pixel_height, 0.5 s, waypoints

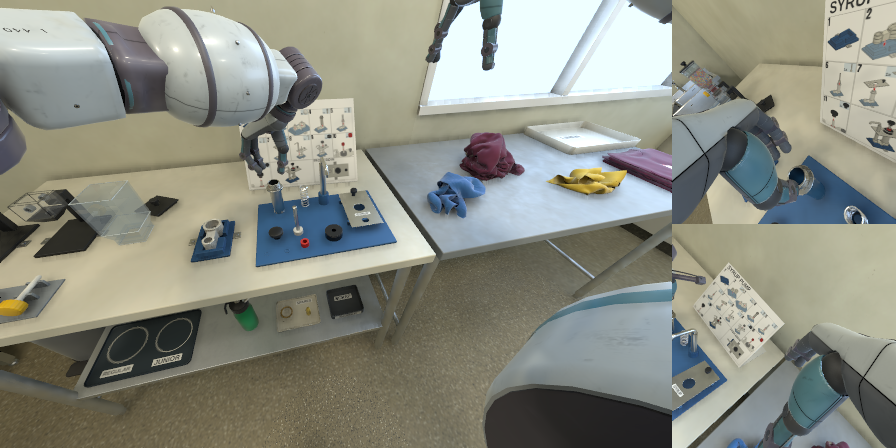R 279 68 631, 0 100 0, -54 0 84, 119, tips 21 -14 152, 30 130 154, 6 130 155. L -189 317 583, 0 100 0, 98 0 -22, 42, tips 22 -27 153, 33 -90 155, 10 -89 154. Base. Camera 479, 0 68 73, 100 0 0

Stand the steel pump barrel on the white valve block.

R458056411t500500500 L272180117500500500501t500500500i500501499m500499500 B500500500
